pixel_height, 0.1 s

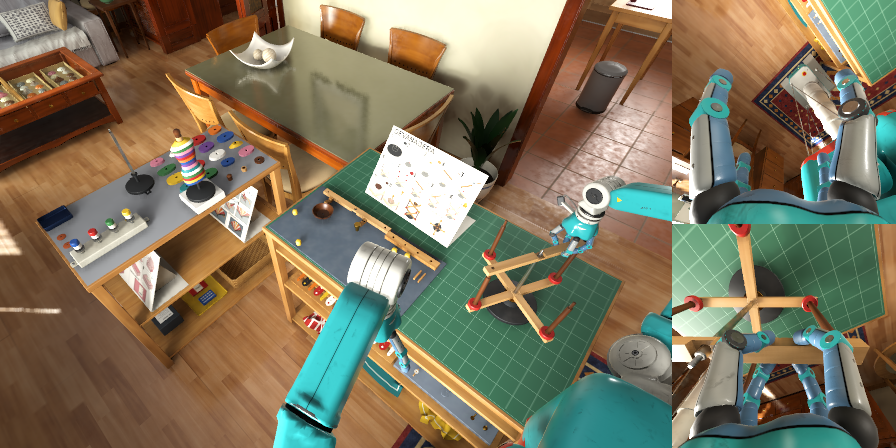R 637 868 651, -1 100 -3, 89 0 -46, 31, tips 0 -22 122, 23 0 122, 0 22 123, -22 0 123. L 50 640 282, 0 100 0, 67 0 74, 126, tips 0 73 123, 73 0 123, 0 -73 123, -73 0 123. Base. Camera 1133, -2 76 65, 100 2 0

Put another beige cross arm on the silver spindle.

R564247262500500500485t500522488i471498482m499470482r530498481 L371338493r500500500 B500500500
